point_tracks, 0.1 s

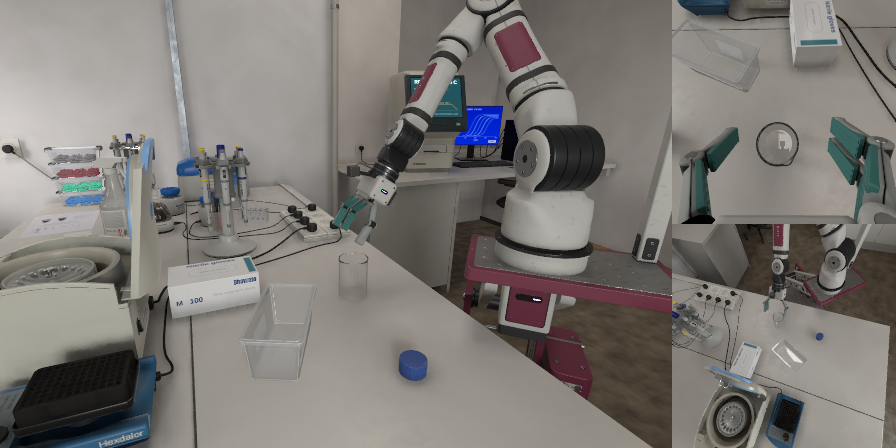R 31 21 841, -50 86 9, -34 -30 89, 107. Camera 431, 0 -95 -30
0: (374.9, 187.0, 0.830)
1: (359.3, 241.1, 0.785)
2: (339.0, 223.7, 0.898)

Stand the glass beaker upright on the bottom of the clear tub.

0: (377.0, 191.8, 0.835)
1: (363.5, 246.3, 0.790)
2: (342.3, 229.2, 0.901)
